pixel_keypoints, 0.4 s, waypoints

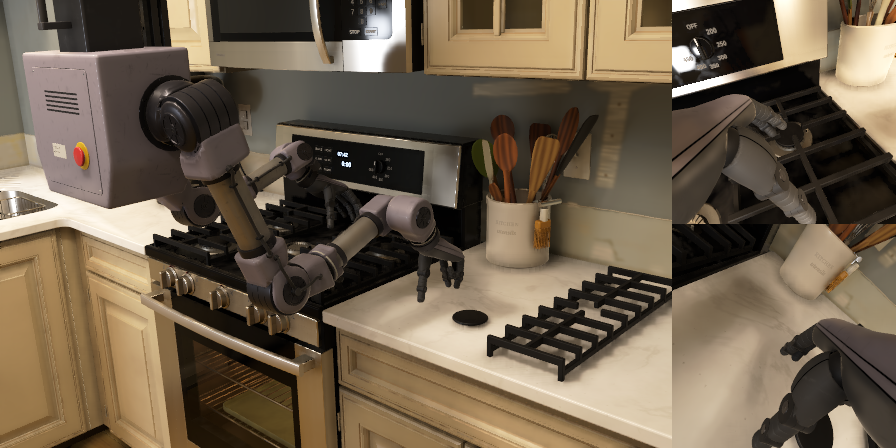R 222 143 1626, 5 96 28, 71 -23 67, 96, tips 15 -10 124, 25 100 126, 5 103 125, -11 40 66, -27 38 60. L 25 -13 1956, 35 94 -5, -71 23 -67, 96, tips 15 10 124, 26 -103 125, 5 -103 125, -16 -103 122, -39 -98 105. Base. Camera 651, -5 -96 -28

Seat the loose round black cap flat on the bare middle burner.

R615524479t500500500i501502499m500500500r500500500l500500500 L493428500t500501500i500499500m500500500r500500500l500499500
